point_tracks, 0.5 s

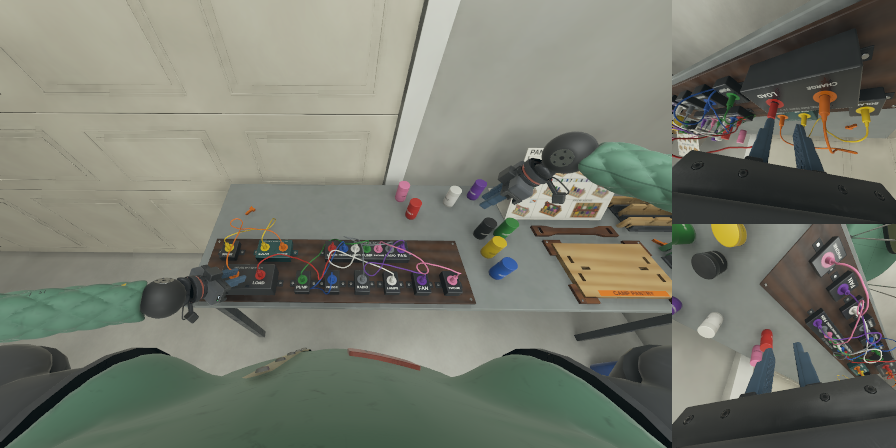R 448 -70 682, -30 41 86, -51 70 -51, 27. L -306 161 712, 43 -4 90, -79 -50 35, 27. Base. Head 0 54. Camera 814, 0 -58 -81
0: (526.5, 175.8, 0.578)
1: (486.9, 194.5, 0.694)
2: (484.1, 204.7, 0.670)
10: (199.6, 285.7, 0.603)
11: (231.8, 270.3, 0.720)
12: (241.6, 279.1, 0.703)
base: (0.000, 0.000, 0.000)
head: (0.002, 0.944)

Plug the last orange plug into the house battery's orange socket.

0: (527.0, 176.0, 0.577)
1: (487.2, 194.6, 0.692)
2: (484.4, 204.8, 0.669)
10: (220.9, 277.7, 0.629)
11: (249.2, 264.2, 0.746)
12: (258.8, 272.8, 0.729)
head: (0.001, 0.942)
